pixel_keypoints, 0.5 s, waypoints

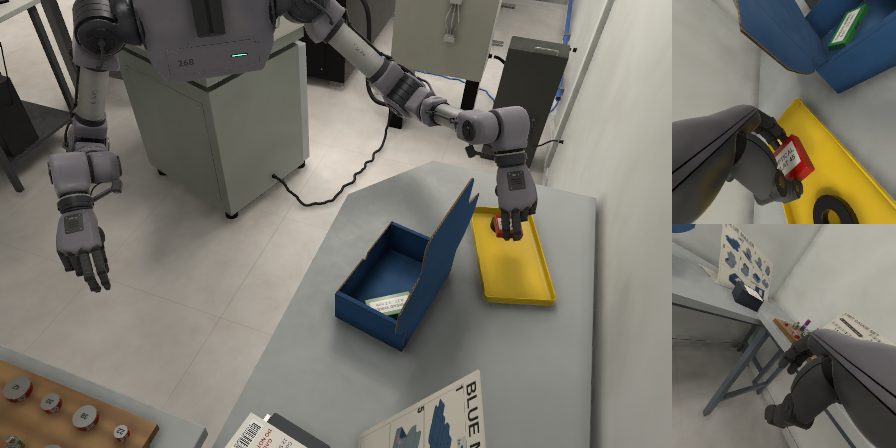R -469 105 1032, 11 88 45, 31 40 -86, 54, tips 15 12 124, 24 81 125, 5 81 125, -11 40 66, -27 37 59. L 386 1 1146, 25 69 68, 9 -72 69, 51, tips 15 -13 124, 23 -79 125, 5 -79 125, -12 -43 56, -28 -40 51. Base. Camera 1695, 1 -70 -71

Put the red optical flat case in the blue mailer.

R248498501269564498266589503t500500500i500500500m500500500r500500500l500500500 L621396498630432499631462515t501485498i499508499m500508498r500500500l500501500
